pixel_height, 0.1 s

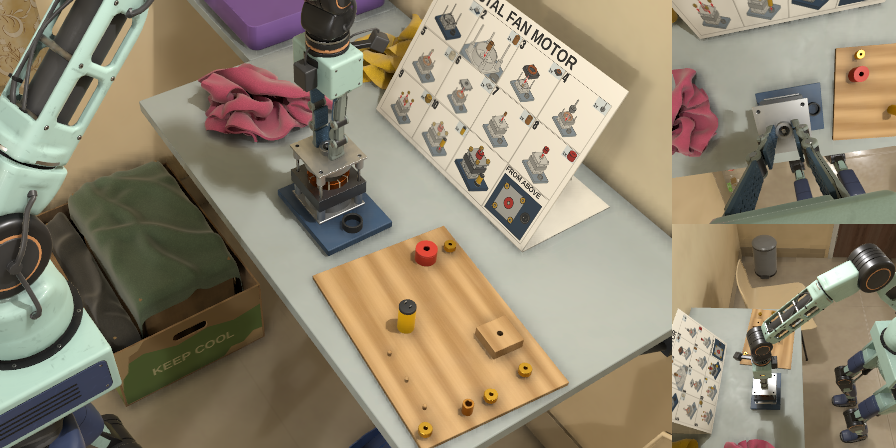R -11 946 1072, 0 100 0, 61 0 -79, 27. Base. Camera 1092, 0 73 69, 100 0 0

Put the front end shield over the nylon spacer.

R327142141500500500473 B500500500
